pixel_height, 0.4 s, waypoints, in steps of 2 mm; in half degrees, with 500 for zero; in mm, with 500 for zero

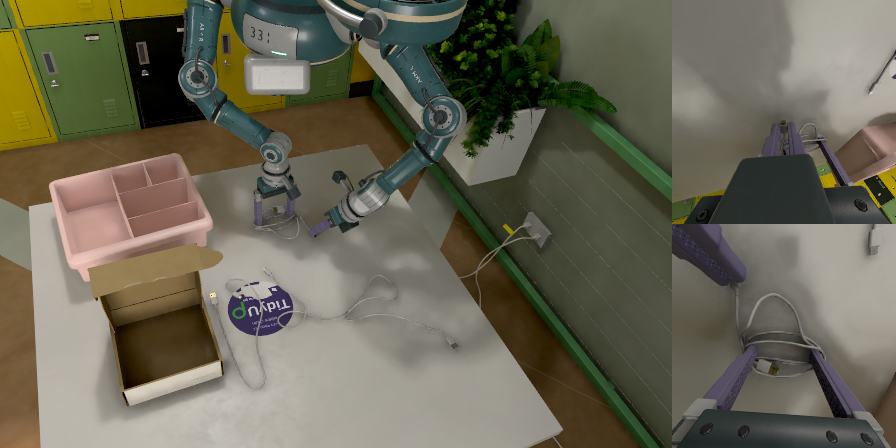R -58 998 951, 0 100 -1, -87 0 -50, 76. L 49 985 902, -50 83 23, -71 -24 -66, 10. Camera 1762, 7 72 69, 99 -10 0

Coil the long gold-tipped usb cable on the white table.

R274217382501495500501 L314231388501501500490
